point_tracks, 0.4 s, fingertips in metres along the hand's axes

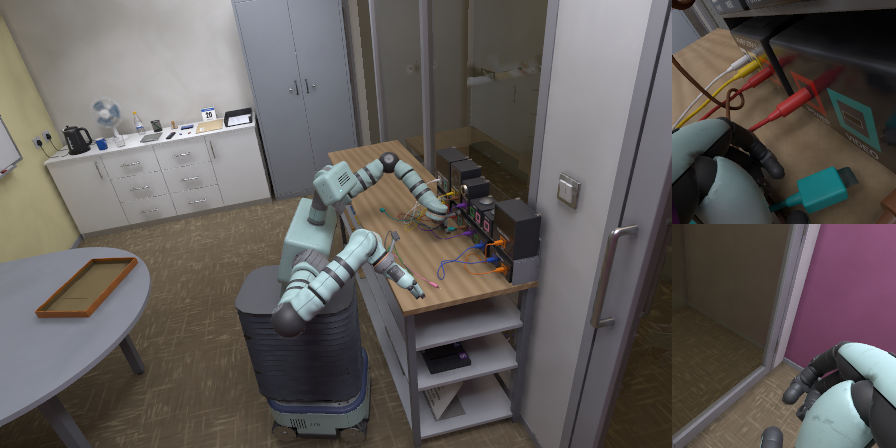R 230 189 1176, 59 58 55, 37 42 -83, 13, tips 14 21 90, 14 57 91, 5 37 62. L 490 25 1886, 44 75 49, 7 51 -86, 19, tips 14 -17 91, 14 -59 92, 5 -37 64. Base. Camera 1013, -13 -86 -49
0: (395.5, 268.6, 1.110)
1: (414.8, 288.1, 1.190)
2: (421.1, 294.7, 1.163)
3 thumb: (0.014, 0.021, 0.090)
4 index: (0.014, 0.057, 0.091)
5 middle: (0.005, 0.037, 0.062)
10: (436.5, 207.8, 1.828)
11: (446.6, 231.0, 1.870)
12: (444.0, 226.4, 1.903)
13 thumb: (0.014, -0.017, 0.091)
14 index: (0.014, -0.059, 0.092)
15 middle: (0.005, -0.037, 0.064)
base: (0.000, 0.000, 0.000)

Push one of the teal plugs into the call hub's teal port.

0: (395.6, 268.6, 1.110)
1: (414.8, 288.1, 1.190)
2: (421.1, 294.7, 1.163)
3 thumb: (0.014, 0.022, 0.090)
4 index: (0.014, 0.058, 0.091)
10: (436.3, 206.2, 1.824)
11: (446.4, 229.5, 1.865)
12: (443.8, 224.8, 1.900)
15 middle: (0.006, -0.037, 0.064)
